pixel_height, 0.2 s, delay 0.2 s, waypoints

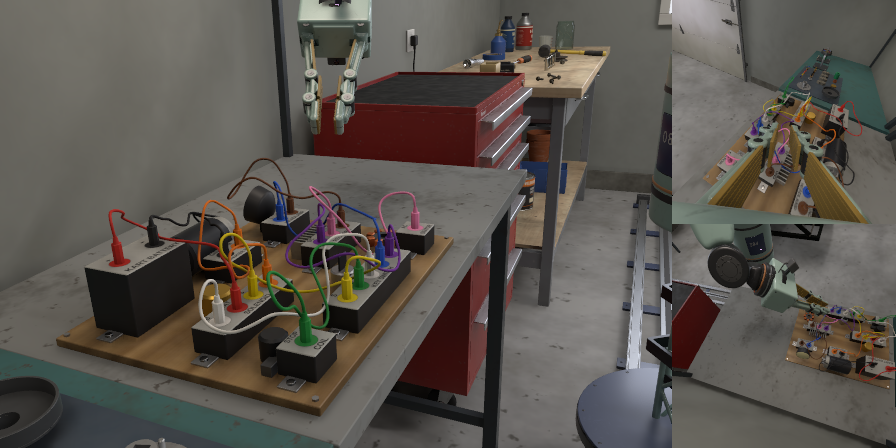R -20 171 941, -9 61 -79, -100 -4 8, 23. Base. Camera 397, -2 34 94, 100 5 0

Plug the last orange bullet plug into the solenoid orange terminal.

R368093247500494497500 B500500500
